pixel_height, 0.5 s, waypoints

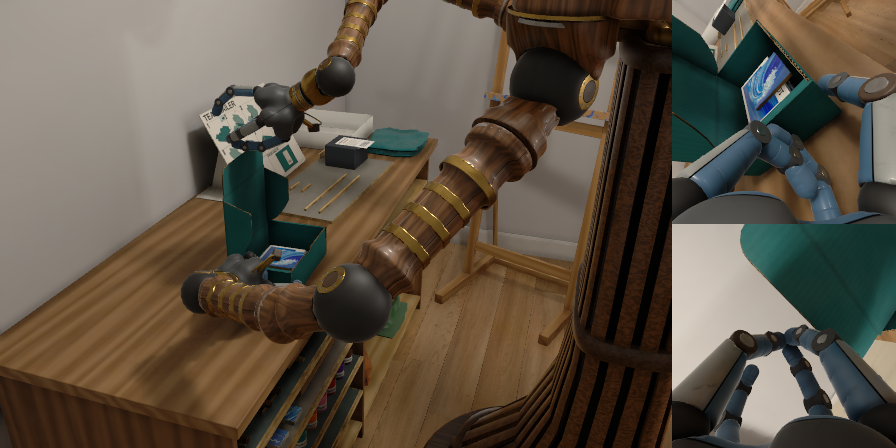R -230 464 1429, -81 53 26, -31 0 -95, 0, tips 0 -9 178, 14 -1 181, 0 11 179, -65 0 179. L -156 758 1290, 33 41 85, 93 -1 -36, 154, tips 0 66 181, -28 0 107, 0 -108 176, 16 0 138. Base. Camera 803, 0 43 90, 100 0 0

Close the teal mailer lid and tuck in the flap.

R245145318501500503500t500499501i495501498m500499500r500500500 L267279045500500500485t500489498i502500507m500518505r507500487 B500500500
